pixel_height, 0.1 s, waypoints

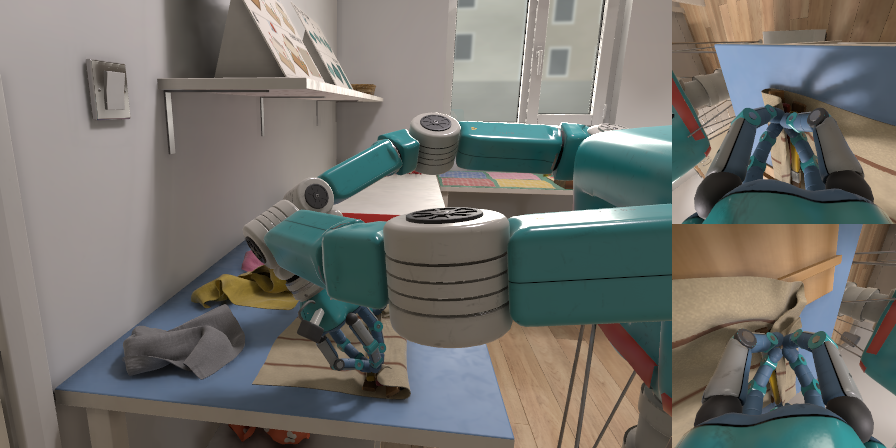R 74 327 729, 56 82 -11, 44 -41 -80, 1, tips 0 -10 120, 6 0 118, 0 4 118, -7 0 119. L 47 334 559, 57 82 -10, -69 41 -59, 0, tips 0 3 118, 8 0 121, 0 -10 122, -8 0 121. Base. Camera 371, 0 24 97, 100 0 0

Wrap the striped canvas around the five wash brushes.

R377305044501500500499t500504498i496500498m500498498r506500496 L368365036499500501516t500513505i508500502m500494501r491500502 B500500500
